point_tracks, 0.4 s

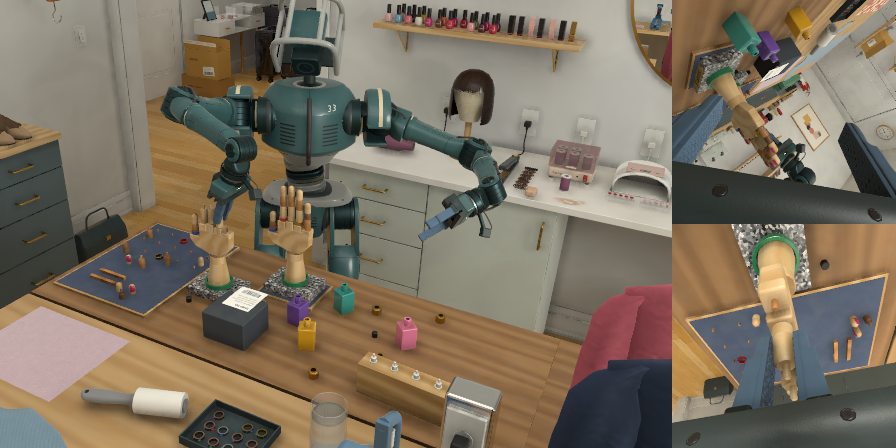R -294 -18 1653, -33 76 55, -46 38 -80, 17. L 235 15 1663, -85 49 -20, 5 -31 -95, 100. Base. Camera 960, 3 -89 -45
0: (231.2, 178.0, 1.586)
1: (223.9, 213.1, 1.668)
2: (215.2, 218.5, 1.638)
10: (464.4, 206.3, 1.688)
11: (431.0, 221.9, 1.607)
12: (422.4, 235.7, 1.720)
base: (0.000, 0.000, 0.000)

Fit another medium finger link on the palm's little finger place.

0: (231.1, 178.1, 1.586)
1: (225.7, 212.0, 1.674)
2: (213.3, 219.8, 1.632)
10: (464.4, 206.4, 1.687)
11: (431.0, 222.0, 1.606)
12: (422.4, 235.8, 1.720)
